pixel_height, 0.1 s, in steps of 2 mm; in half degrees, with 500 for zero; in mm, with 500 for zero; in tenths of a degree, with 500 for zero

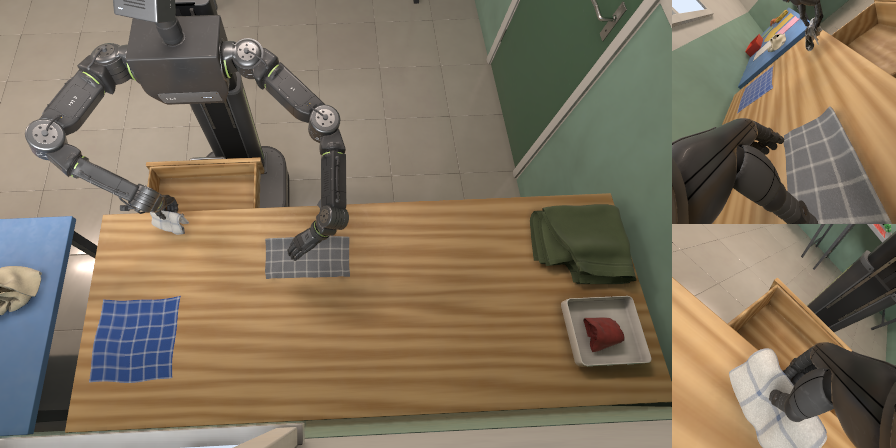R -585 1352 586, 1 93 -36, -3 36 93, 1, tips 17 36 102, 17 51 105, 3 49 104, -10 46 102, -24 47 92. L -102 1329 471, 0 100 0, 92 0 38, 81, tips 12 10 103, 18 -89 104, 3 -90 105, -11 -91 102, -23 -85 87. Base. Camera 2217, 0 92 38, 100 0 0

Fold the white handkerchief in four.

R165209432498498500499t498510496i500490497m500498499r500499500l500500500 L304245444t500500500i500499500m500500500r500500500l500498498 B500500500
